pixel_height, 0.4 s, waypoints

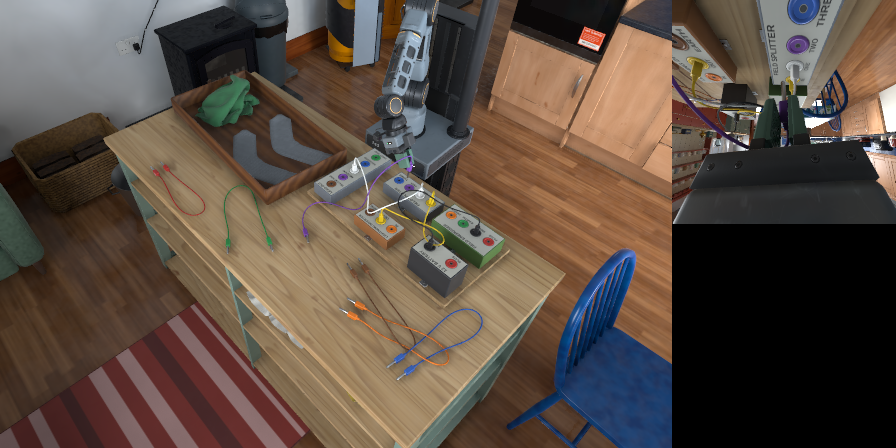R 236 999 1166, 34 84 -42, 64 12 76, 13. Base. Camera 1171, 1 74 67, 100 -1 0

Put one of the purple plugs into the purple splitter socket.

R407170130512496495487 B500500500
